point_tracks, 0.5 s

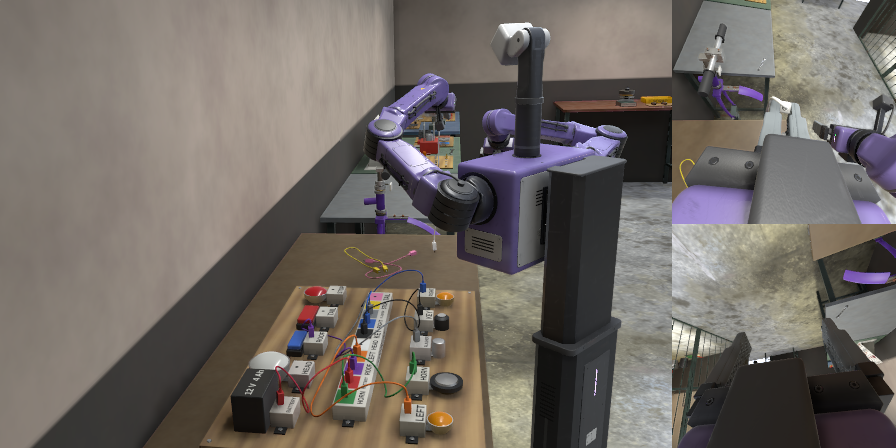R 547 -184 2116, 24 62 75, -94 -6 35, 94. L 350 -352 2049, 33 20 92, 94 6 -35, 12. Base. Camera 749, -4 -96 -29
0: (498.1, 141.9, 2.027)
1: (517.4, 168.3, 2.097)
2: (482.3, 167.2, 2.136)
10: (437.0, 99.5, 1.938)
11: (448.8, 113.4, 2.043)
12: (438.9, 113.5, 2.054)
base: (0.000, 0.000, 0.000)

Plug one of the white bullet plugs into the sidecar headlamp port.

10: (437.9, 105.0, 1.948)
11: (447.7, 118.6, 2.056)
12: (441.6, 118.6, 2.063)
